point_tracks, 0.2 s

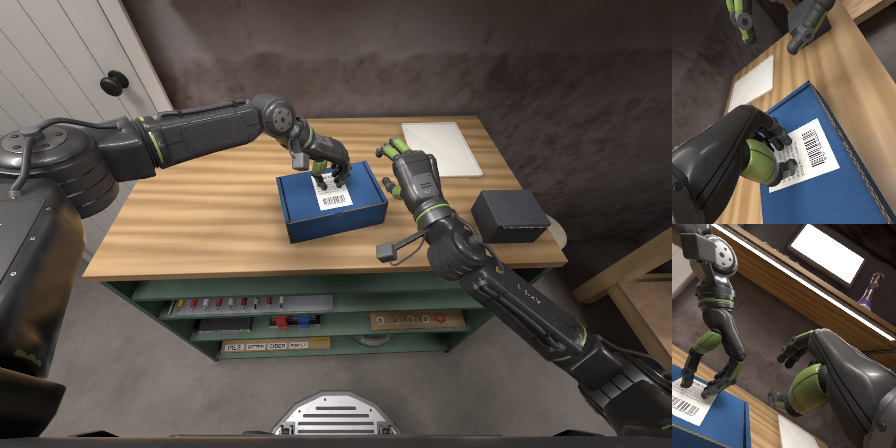R 99 -112 556, -27 -34 90, -15 -91 -38, 40, tips 15 19 124, 24 75 125, 7 74 125, -10 41 66, -22 39 60. L -11 -95 661, -1 57 82, -93 29 -21, 20, tips 15 -29 124, 21 -64 125, 4 -64 126, -13 -65 122, -28 -67 110. Base. Head 0 52. Camera 559, 0 -62 -79
0: (417.0, 178.3, 0.447)
1: (386.0, 181.3, 0.567)
2: (383.6, 151.4, 0.544)
3: (0.015, 0.019, 0.124)
4: (0.024, 0.075, 0.125)
5: (0.007, 0.074, 0.125)
6: (-0.010, 0.041, 0.066)
7: (-0.022, 0.039, 0.060)
10: (330.4, 141.3, 0.563)
11: (322.6, 184.8, 0.657)
12: (338.4, 180.4, 0.665)
13: (0.015, -0.029, 0.124)
14: (0.021, -0.064, 0.125)
15: (0.004, -0.064, 0.126)
16: (-0.013, -0.065, 0.122)
17: (-0.028, -0.067, 0.110)
base: (0.000, 0.000, 0.000)
head: (-0.001, 0.902)

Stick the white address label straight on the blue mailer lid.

0: (417.0, 178.6, 0.447)
1: (386.1, 181.6, 0.567)
2: (383.6, 151.5, 0.544)
6: (-0.010, 0.040, 0.065)
7: (-0.021, 0.039, 0.060)
10: (332.6, 143.7, 0.547)
11: (324.3, 187.9, 0.641)
12: (340.7, 183.2, 0.650)
13: (0.015, -0.029, 0.125)
head: (0.000, 0.900)
